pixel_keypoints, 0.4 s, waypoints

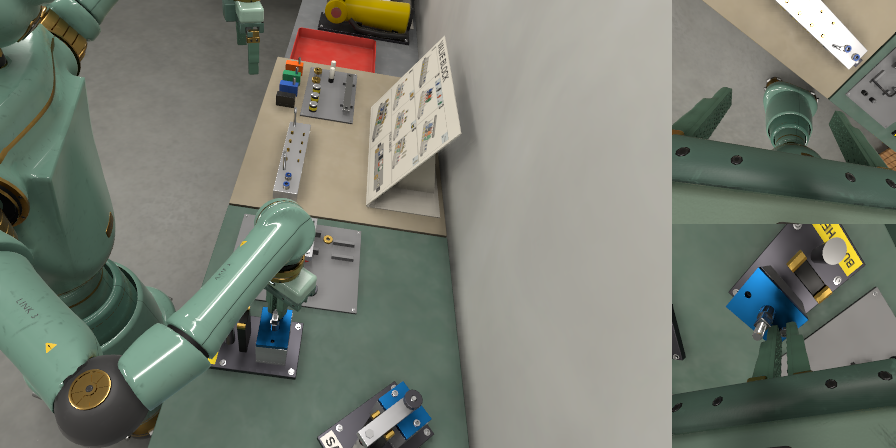R -103 148 755, -14 68 72, -82 -49 30, 8. L -193 -372 936, -13 63 76, 33 75 -57, 110. Base. Camera 1653, 13 -63 -76

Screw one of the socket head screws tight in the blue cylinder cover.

R444562501451634498432615504 L410160500 B500500500
